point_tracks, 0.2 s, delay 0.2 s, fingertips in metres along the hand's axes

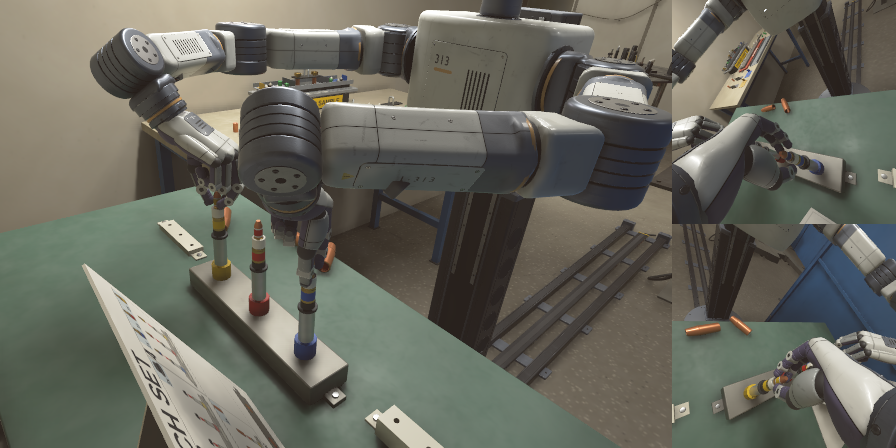R -188 -41 710, -7 87 48, 99 10 -4, 7, tips 15 35 124, 24 57 126, 6 57 125, -10 40 65, -21 39 59. L -34 54 566, -8 87 49, -13 47 -87, 23, tips 15 -28 124, 24 -66 125, 6 -66 125, -10 -40 66, -21 -39 60. Base. Camera 502, 7 -88 -48
0: (210.4, 121.8, 0.653)
1: (207.0, 196.0, 0.711)
2: (223.8, 197.6, 0.710)
3 thumb: (0.015, 0.035, 0.124)
4 index: (0.024, 0.057, 0.126)
5 middle: (0.006, 0.057, 0.125)
6 ring: (-0.010, 0.040, 0.065)
7 little: (-0.021, 0.039, 0.059)
10: (313.6, 178.3, 0.508)
11: (304.8, 276.1, 0.547)
12: (311.1, 257.1, 0.585)
13 thumb: (0.015, -0.028, 0.124)
14 index: (0.024, -0.066, 0.125)
15 middle: (0.006, -0.066, 0.125)
16 ring: (-0.010, -0.040, 0.066)
17 little: (-0.021, -0.039, 0.060)
base: (0.000, 0.000, 0.000)

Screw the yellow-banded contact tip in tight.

0: (210.6, 121.8, 0.654)
1: (210.4, 195.2, 0.715)
2: (220.6, 198.3, 0.708)
3 thumb: (0.016, 0.042, 0.122)
4 index: (0.023, 0.051, 0.125)
5 middle: (0.006, 0.053, 0.124)
6 ring: (-0.010, 0.040, 0.066)
10: (313.6, 178.4, 0.508)
11: (304.7, 276.2, 0.547)
12: (311.1, 257.1, 0.585)
15 middle: (0.007, -0.065, 0.125)
